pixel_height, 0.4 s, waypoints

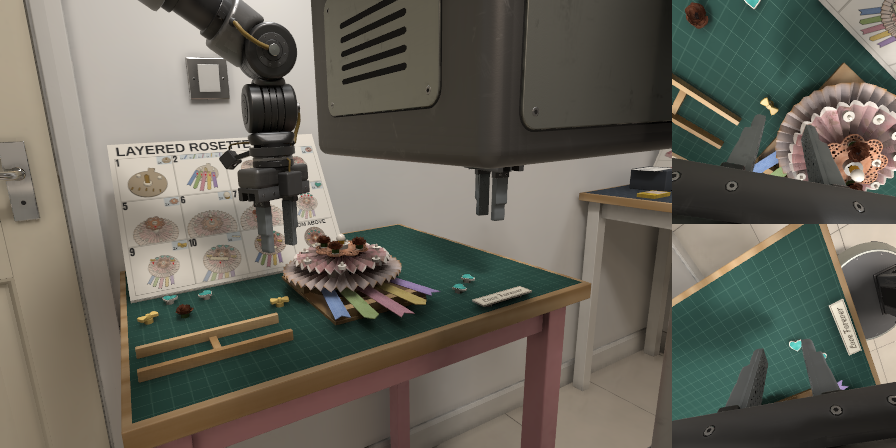R 263 156 727, 0 100 0, 21 0 -98, 38. L -100 176 662, 0 100 0, 62 0 79, 41. Base. Camera 279, -1 22 97, 100 5 0

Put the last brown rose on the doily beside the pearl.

R489210122 L180284052501550500500 B500500500
